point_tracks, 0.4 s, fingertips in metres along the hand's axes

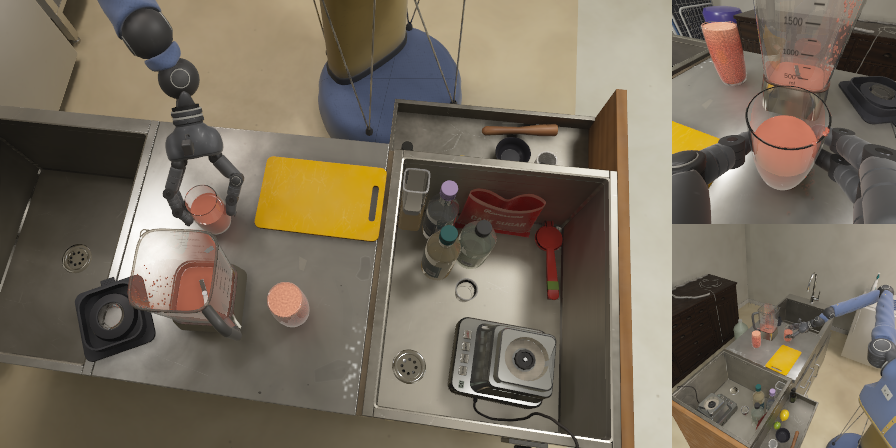R -259 -28 1165, 16 95 28, -99 16 1, 64, tips 0 -44 176, 15 42 178, -15 44 178. Camera 2041, -6 -33 -94
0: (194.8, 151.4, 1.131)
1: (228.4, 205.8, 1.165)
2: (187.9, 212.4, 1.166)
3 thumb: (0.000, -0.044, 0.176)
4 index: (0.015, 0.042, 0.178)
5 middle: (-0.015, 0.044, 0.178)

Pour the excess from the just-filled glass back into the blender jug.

0: (194.7, 151.2, 1.131)
1: (224.1, 206.3, 1.165)
2: (192.0, 211.5, 1.165)
3 thumb: (0.000, -0.010, 0.167)
4 index: (0.015, 0.015, 0.172)
5 middle: (-0.015, 0.018, 0.173)
